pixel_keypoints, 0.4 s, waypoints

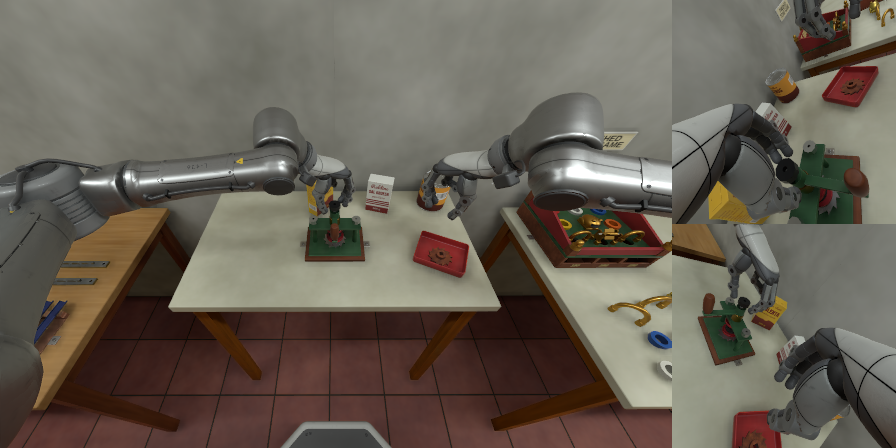R 222 -36 546, 0 69 72, -57 -59 57, 34, tips 14 25 134, 26 76 136, 7 76 135, -11 43 71. L -4 -47 635, 2 70 71, -79 44 -42, 38, tips 14 -23 134, 26 -77 135, 7 -78 135, -11 -45 63. Base. Head 0 46. Camera 1341, 0 -69 -72

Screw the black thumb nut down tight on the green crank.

R624398500614483503595463497t500500500m500501500r500500500 L492421449482494453504475463t500503500i500497500m500497500r500502507
